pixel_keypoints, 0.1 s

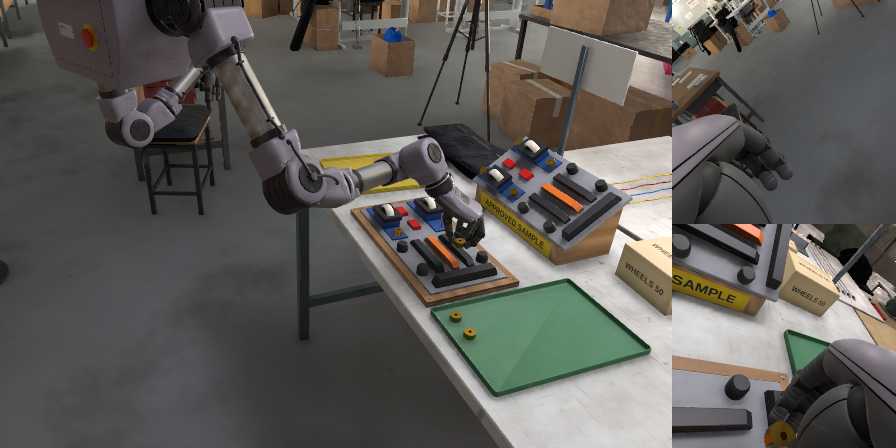R 282 36 1290, -3 86 50, 98 13 -17, 17, tips 15 31 124, 22 62 126, 5 63 125, -12 42 56, -28 40 51. L -377 -375 1728, -2 86 50, -5 50 -86, 60, tips 15 -9 124, 24 -84 125, 5 -84 125, -11 -40 66, -27 -38 60. Base. Camera 773, 2 -86 -50

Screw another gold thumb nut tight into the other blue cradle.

R624437531613505528622505532t502517495i499492498m500491497r500500500l500500500 L373256500373320502379310498t500500500i500500500m500500500r500500499l500500500 B500500500
